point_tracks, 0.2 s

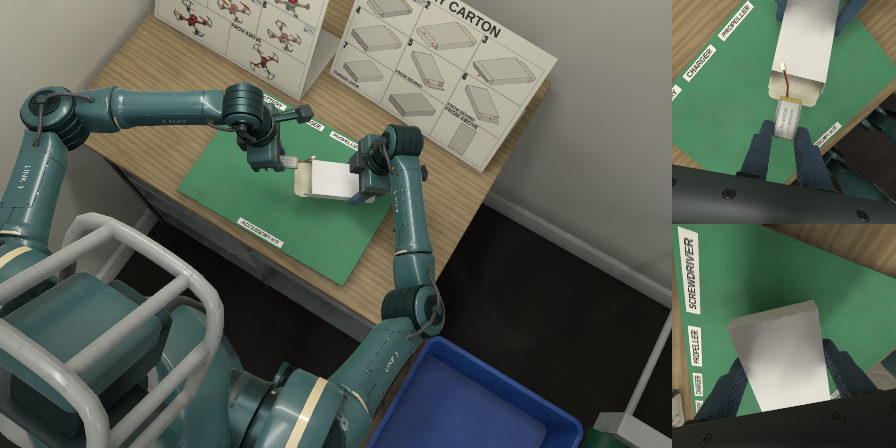R 37 -87 1253, -38 27 88, 1 96 -29, 73. L -110 -125 1157, 18 29 94, 1 95 -30, 23. Base. Camera 1242, 1 -30 -95
0: (378.7, 159.8, 1.147)
1: (352.5, 160.1, 1.266)
2: (353.3, 202.2, 1.239)
10: (259.0, 130.4, 1.044)
11: (277.4, 168.3, 1.150)
12: (277.7, 147.6, 1.163)
base: (0.000, 0.000, 0.000)

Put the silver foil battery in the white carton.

0: (378.9, 159.7, 1.147)
1: (352.7, 160.6, 1.266)
2: (353.4, 201.5, 1.239)
10: (268.3, 132.7, 1.053)
11: (277.7, 169.7, 1.161)
12: (278.0, 150.7, 1.173)
